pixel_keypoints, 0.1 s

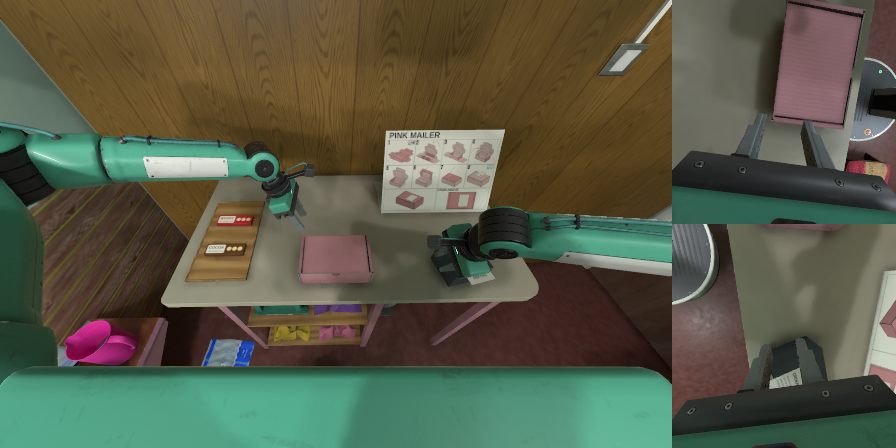R 277 96 581, -6 39 92, -15 -91 38, 30. L -102 -13 652, 32 61 73, -2 77 -63, 44. Base. Head 0 50. Camera 1507, 0 -64 -77

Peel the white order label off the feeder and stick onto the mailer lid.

R663542490631571499624543494 L444449501463506501465481501 B500500500
